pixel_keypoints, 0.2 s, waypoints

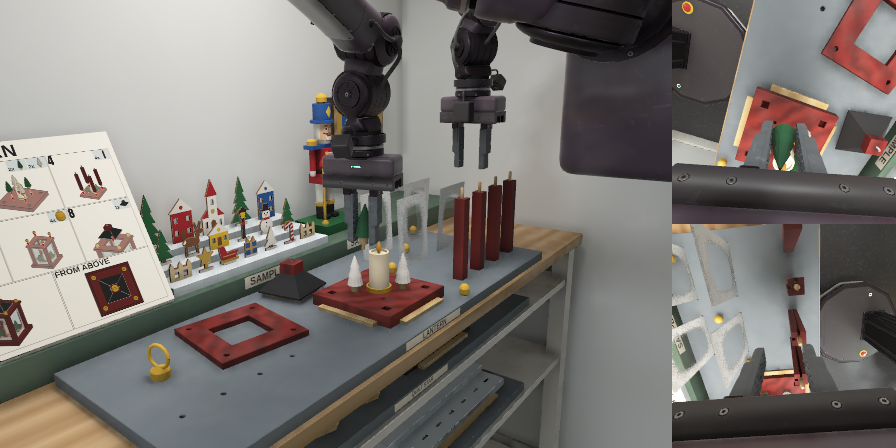R 256 -118 1053, 3 97 25, 76 14 -64, 40. L 42 15 845, 3 97 25, -90 -8 42, 24. Base. Camera 391, -3 -97 -26

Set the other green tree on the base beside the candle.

R635309501619404501647407501 L540402536530513533554517536 B500500500
